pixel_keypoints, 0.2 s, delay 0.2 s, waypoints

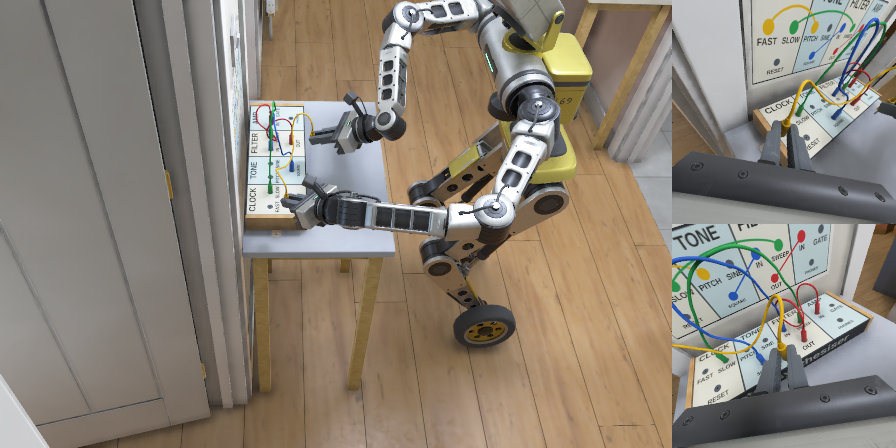R -51 -217 1706, -86 8 51, 30 -72 63, 10. L -108 -54 1571, -68 -15 71, 66 -55 52, 10. Base. Camera 1293, 6 -64 -76

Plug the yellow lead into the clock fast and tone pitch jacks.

R521361498478377500481368496 L484466506453454504447460507 B500500516
